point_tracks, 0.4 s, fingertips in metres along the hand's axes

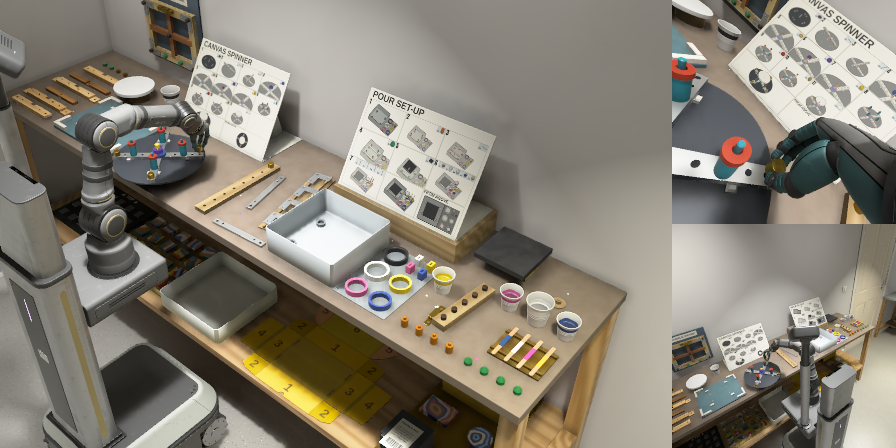R -436 -248 2487, -15 72 67, 45 -56 70, 13, tips 13 25 104, 20 50 105, 6 51 105. Base. Camera 2248, -1 -79 -61
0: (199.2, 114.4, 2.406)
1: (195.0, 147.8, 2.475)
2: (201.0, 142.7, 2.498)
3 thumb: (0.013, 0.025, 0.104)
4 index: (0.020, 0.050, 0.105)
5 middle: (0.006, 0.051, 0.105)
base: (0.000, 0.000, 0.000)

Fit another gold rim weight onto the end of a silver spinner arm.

0: (199.7, 116.8, 2.412)
1: (196.7, 149.0, 2.485)
2: (200.3, 146.0, 2.499)
3 thumb: (0.013, 0.032, 0.102)
4 index: (0.019, 0.048, 0.104)
5 middle: (0.005, 0.047, 0.103)
